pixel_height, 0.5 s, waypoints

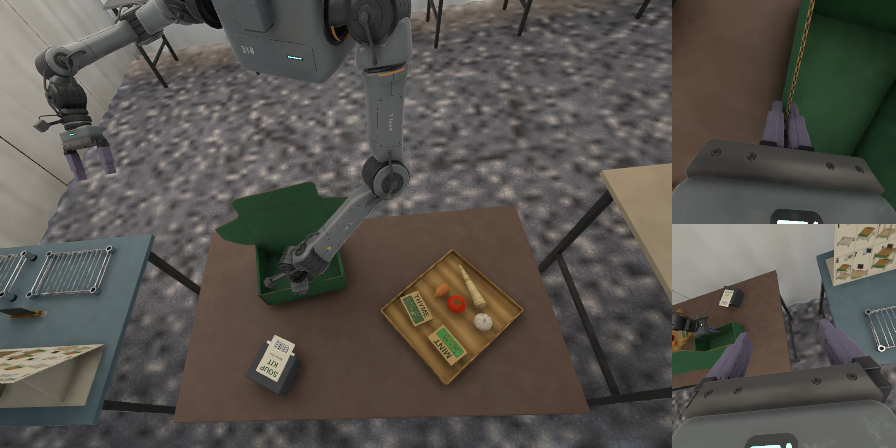R -779 618 614, 9 71 -70, -99 13 0, 94. L -264 1029 396, -11 99 -2, -19 0 98, 9. Base. Camera 1107, -12 84 52, 99 14 0

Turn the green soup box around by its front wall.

L303287077500492500496
